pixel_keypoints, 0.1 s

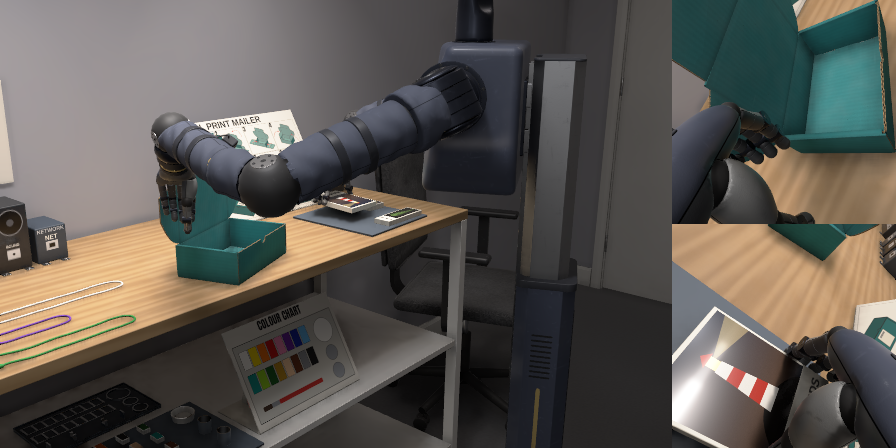R 2 -76 2070, 1 96 28, -66 22 -72, 96, tips 15 -13 123, 21 105 125, 4 104 125, -13 104 122, -28 97 106. L -296 -5 1477, 0 96 28, 18 27 -95, 62, tips 15 -9 124, 21 -85 125, 4 -85 125, -12 -86 122, -28 -88 109. Base. Camera 1418, -1 -96 -28

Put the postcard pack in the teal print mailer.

R496378489511438487483447492t500529505i499483504m501494501r500496501l500501500 L349407499352504497352487501t500500500i500500500m500500500r500500500l499498499
